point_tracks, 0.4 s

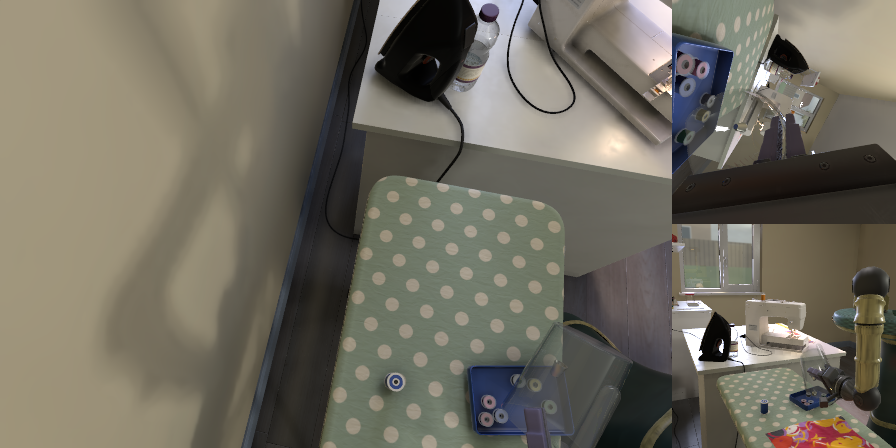R 262 254 547, 0 -94 34, -61 -27 -75, 7. Camera 727, 0 -34 -94
0: (551.1, 525.2, 0.506)
1: (537.1, 415.9, 0.557)
2: (532.0, 417.5, 0.537)

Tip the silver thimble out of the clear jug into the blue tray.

0: (546.2, 529.3, 0.512)
1: (534.3, 421.4, 0.553)
2: (530.0, 423.7, 0.538)
